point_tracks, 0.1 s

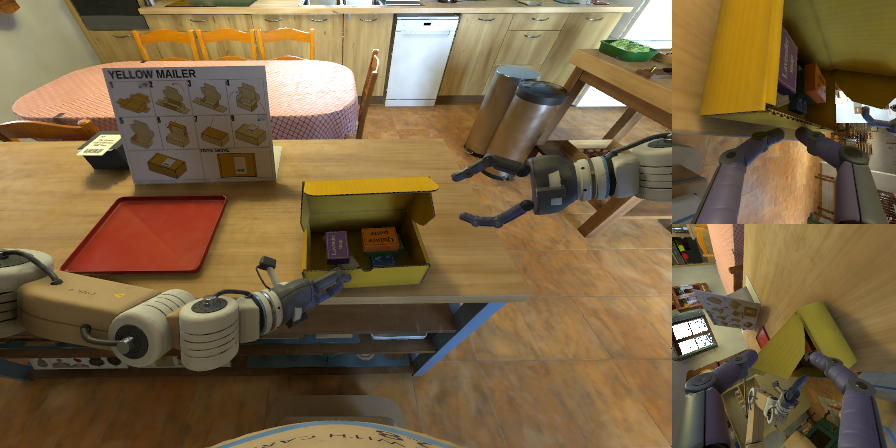R 234 -50 459, -78 8 62, 34 89 30, 60, tips 0 -39 146, 0 38 147. L 6 116 482, 69 -7 72, 51 -66 -55, 11, tips 0 21 144, 0 -7 144. Base. Head 0 48. Camera 482, 0 -67 -75
0: (549.7, 183.8, 0.384)
1: (459.4, 174.8, 0.447)
2: (467.4, 215.6, 0.471)
3: (0.000, -0.039, 0.146)
4: (0.000, 0.038, 0.147)
10: (286.4, 302.1, 0.396)
11: (342.6, 279.1, 0.474)
12: (334.2, 287.8, 0.491)
13: (0.000, 0.021, 0.144)
14: (0.000, -0.007, 0.144)
base: (0.000, 0.000, 0.000)
head: (0.000, 0.839)

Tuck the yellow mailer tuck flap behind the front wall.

0: (549.7, 183.8, 0.384)
1: (459.4, 174.7, 0.447)
2: (467.5, 215.6, 0.471)
4: (0.000, 0.039, 0.147)
10: (263.6, 304.6, 0.378)
11: (331.6, 277.0, 0.445)
12: (314.8, 295.5, 0.480)
13: (0.000, 0.036, 0.146)
14: (0.000, -0.032, 0.147)
